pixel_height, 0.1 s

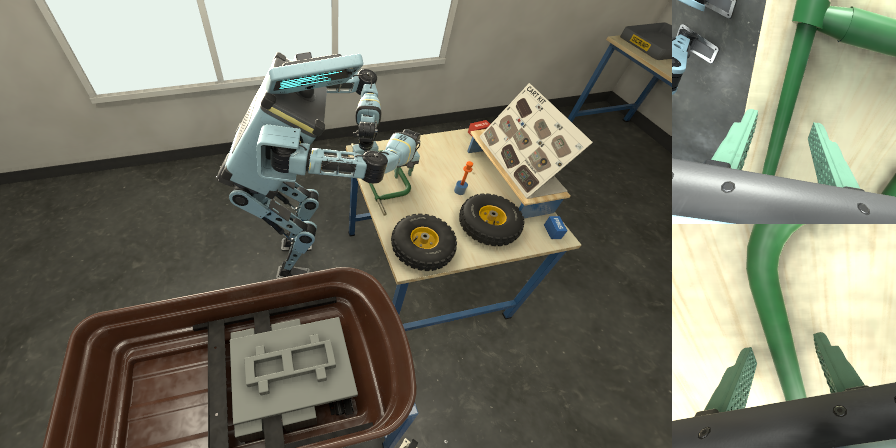R 322 1200 1298, 0 100 1, -97 0 -26, 58. L 140 1196 1352, 1 100 0, 97 -1 26, 52. Base. Camera 1227, 0 77 64, 100 0 0

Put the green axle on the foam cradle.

R402176012500500500500 L363167016500500500500
